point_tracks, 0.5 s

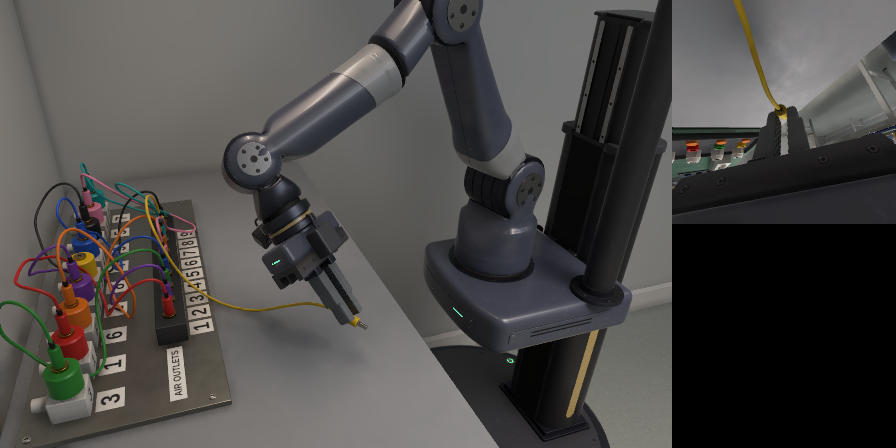R 15 111 686, 54 83 10, 50 -41 76, 11. Base. Camera 498, 0 -88 -48
0: (295.2, 231.7, 0.674)
1: (340.5, 315.5, 0.674)
2: (352.0, 302.7, 0.697)
base: (0.000, 0.000, 0.000)

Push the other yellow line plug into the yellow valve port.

0: (210.2, 182.0, 0.599)
1: (235.0, 279.1, 0.634)
2: (245.6, 271.0, 0.649)
